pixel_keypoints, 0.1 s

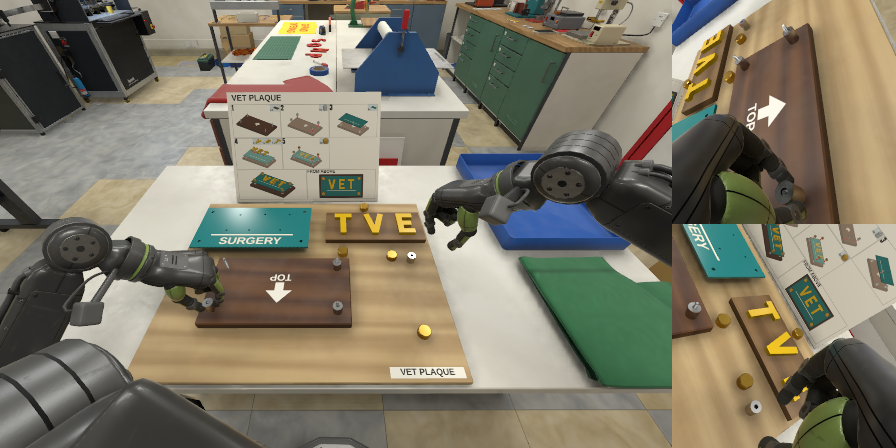R 193 21 496, 0 71 70, -57 -58 58, 17, tips 15 24 124, 16 70 126, 6 43 74, -10 40 66, -21 39 60. L -243 151 518, 0 72 69, -94 24 -25, 5, tips 16 -34 124, 16 -62 125, 6 -45 63, -10 -43 56, -22 -42 51. Base. Camera 531, 0 -71 -70

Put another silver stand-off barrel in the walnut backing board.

R626435499614527496596506503t500500500i500500500m500500500r500500500l500500500 L348562508367622508377617505t500491498i501511497m500500500r500500500l501501500
